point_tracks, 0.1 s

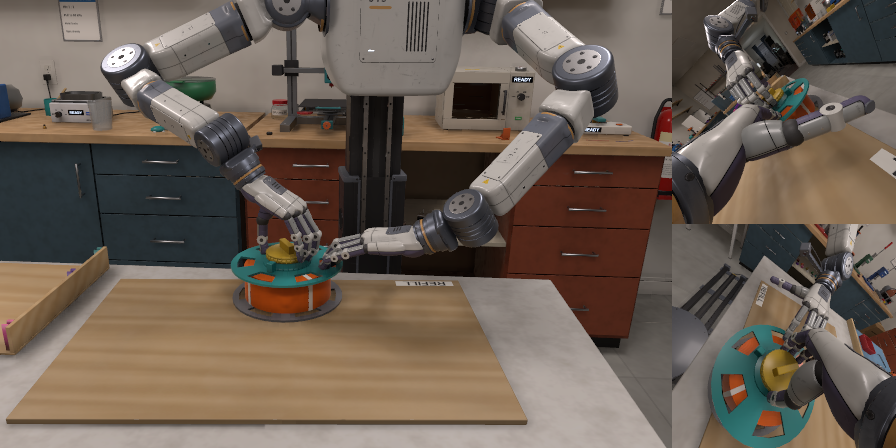R -89 45 1022, 0 94 33, 97 8 -22, 68, tips 14 7 125, 23 89 126, 5 90 125, -13 83 122, -27 86 109. L 48 99 1007, -40 83 39, 88 46 -8, 86, tips 120 -12 55, 21 -112 122, 0 -116 119, -14 -120 116, -34 -118 92. Base. Camera 1280, 1 -94 -33
0: (283.6, 183.3, 0.982)
1: (262.3, 245.9, 1.032)
2: (308.9, 250.4, 1.012)
3: (0.014, 0.007, 0.125)
4: (0.023, 0.089, 0.126)
5: (0.005, 0.090, 0.125)
6: (-0.013, 0.083, 0.122)
7: (-0.027, 0.086, 0.109)
10: (391.9, 222.9, 0.960)
11: (388.9, 293.7, 1.002)
12: (335.4, 265.3, 1.011)
13: (0.120, -0.012, 0.055)
14: (0.021, -0.112, 0.122)
15: (0.000, -0.116, 0.119)
16: (-0.014, -0.120, 0.116)
17: (-0.034, -0.118, 0.092)
base: (0.000, 0.000, 0.000)

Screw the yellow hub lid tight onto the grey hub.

0: (282.3, 183.0, 0.980)
1: (259.4, 246.6, 1.026)
2: (309.1, 250.0, 1.011)
3: (0.013, 0.004, 0.125)
4: (0.024, 0.091, 0.126)
5: (0.005, 0.093, 0.125)
6: (-0.013, 0.086, 0.122)
7: (-0.027, 0.089, 0.109)
10: (390.8, 225.9, 0.965)
11: (386.3, 294.5, 1.008)
12: (339.9, 271.1, 1.017)
14: (0.021, -0.113, 0.121)
15: (0.003, -0.101, 0.122)
16: (-0.013, -0.119, 0.116)
